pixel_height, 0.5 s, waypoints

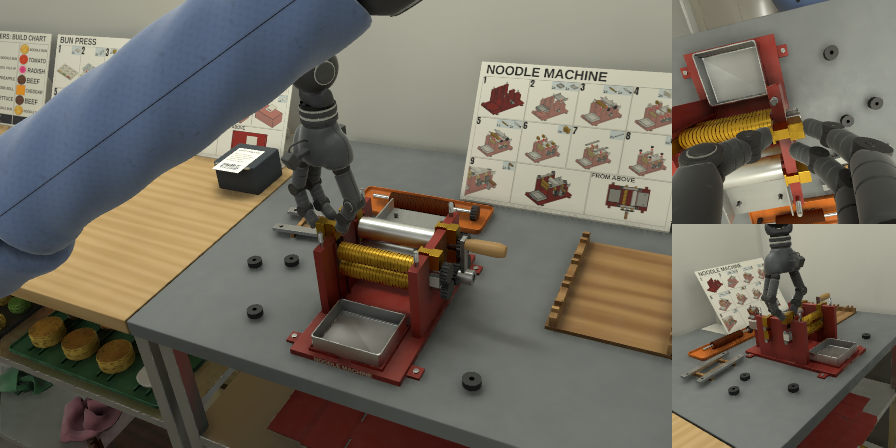R -70 585 973, 0 100 0, -72 0 69, 25, tips 0 -24 177, 15 30 178, -15 17 176. Base. Camera 760, -6 52 85, 99 11 0

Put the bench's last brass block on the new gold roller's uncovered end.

R332224160500500500485t500506498i500489497m500500500 B500500500
